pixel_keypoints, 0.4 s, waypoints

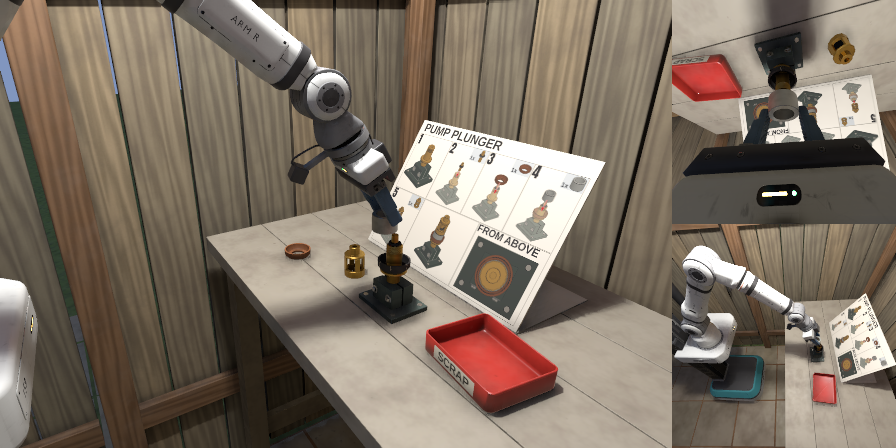R 82 -20 759, 46 71 52, -40 -36 84, 42. Camera 463, -1 -92 -39

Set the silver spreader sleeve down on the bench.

R470482503512571510500551497
